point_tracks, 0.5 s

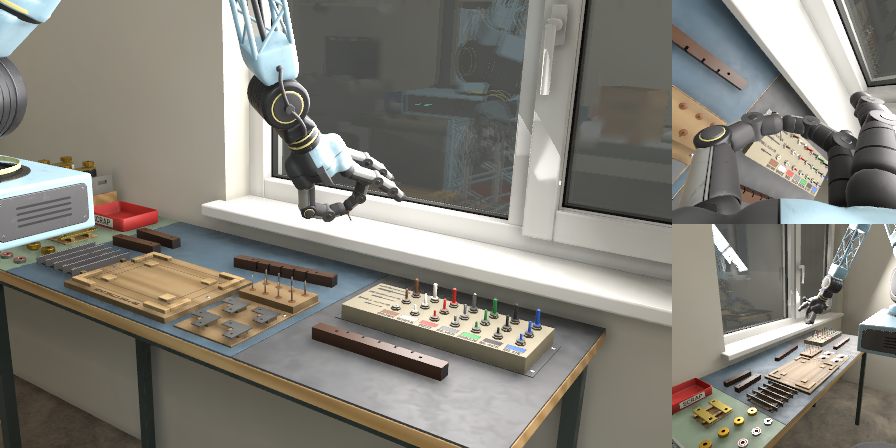R 21 -28 1306, 41 63 66, 87 -49 -8, 0, tips 0 -13 157, 30 95 176, 0 6 160, -30 95 176. Camera 509, 2 -96 -27
0: (318.8, 163.8, 1.227)
1: (341.6, 210.5, 1.307)
2: (350.9, 205.2, 1.305)
3: (0.000, -0.013, 0.157)
4: (0.030, 0.095, 0.176)
5: (0.000, 0.006, 0.160)
6: (-0.030, 0.095, 0.176)

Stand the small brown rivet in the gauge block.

0: (341.8, 192.0, 1.184)
1: (379.7, 229.0, 1.260)
2: (388.5, 226.8, 1.247)
3: (0.000, -0.009, 0.155)
5: (0.000, -0.001, 0.155)
6: (-0.030, 0.096, 0.176)
